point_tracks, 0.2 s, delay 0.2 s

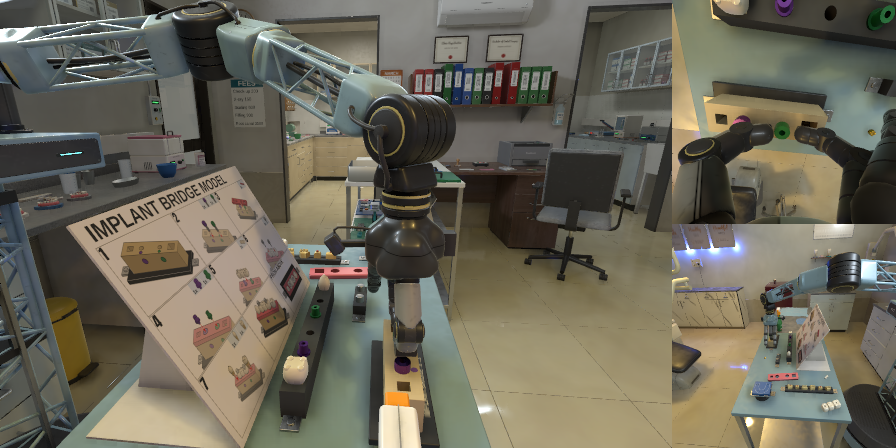R 90 155 503, 1 96 29, 4 -29 96, 25, tips 0 -25 158, 30 125 157, 0 23 160, -30 125 157. Camera 1224, -1 -96 -29
0: (402.4, 253.6, 0.468)
1: (401.0, 343.1, 0.481)
2: (397.0, 324.4, 0.524)
3: (0.000, -0.025, 0.158)
4: (0.030, 0.125, 0.157)
5: (0.000, 0.023, 0.160)
6: (-0.030, 0.125, 0.157)

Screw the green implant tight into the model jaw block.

0: (402.5, 253.4, 0.468)
1: (398.5, 340.2, 0.487)
2: (399.3, 326.9, 0.517)
3: (0.000, -0.020, 0.158)
5: (0.000, 0.015, 0.160)
6: (-0.030, 0.124, 0.157)
